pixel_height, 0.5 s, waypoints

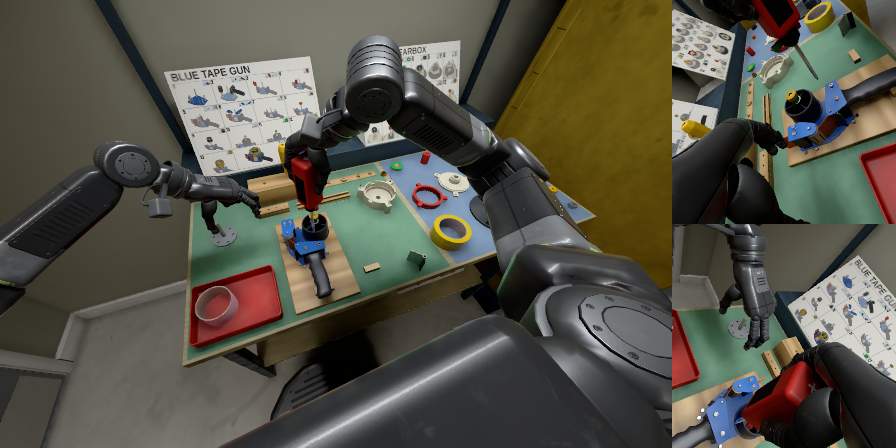R -52 303 349, -2 100 -3, -82 0 57, 35, tips 19 21 124, 23 72 125, 3 69 125, -10 43 56, -22 42 51. L -237 421 349, 0 100 0, -83 0 -55, 84, tips 15 3 124, 23 -96 125, 6 -97 125, -10 -40 66, -22 -39 59. Base. Head -22 51. Camera 578, 0 78 63, 100 0 0

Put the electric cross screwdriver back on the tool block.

R261136276500540499485t500550476i498473491m502477489r500500500l500500500 L235219156500500500499m500501500r500500500l500500500 B500500500
